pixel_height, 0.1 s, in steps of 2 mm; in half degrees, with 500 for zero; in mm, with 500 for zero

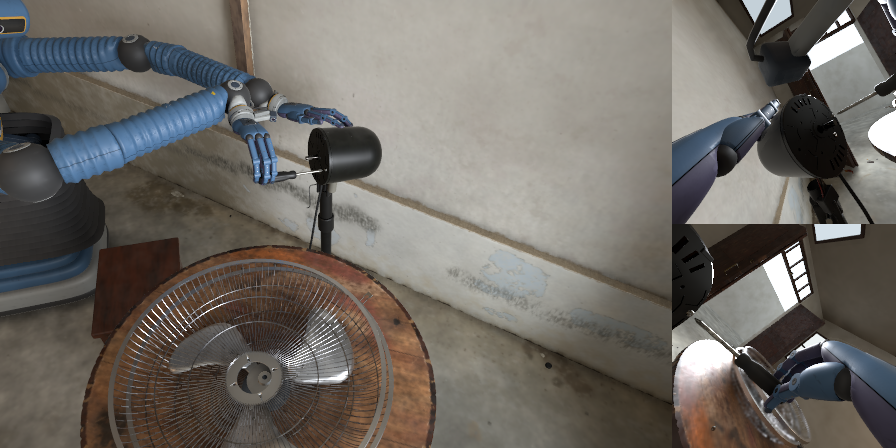R -136 753 850, 18 74 -64, 40 -65 -64, 20, tips 14 28 144, 25 63 143, 7 63 144, -10 53 137. L -19 809 1047, 49 68 -54, -74 65 15, 18, tips 62 -120 84, 33 -153 119, -17 -153 126, -23 -142 126. Camera 1616, 3 73 68, 100 -5 0

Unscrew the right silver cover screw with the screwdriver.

R263178431522503510485t504526497i496479492m499487494r500499500 L312153395501502509485t500499500i497524516m496513507r508511507
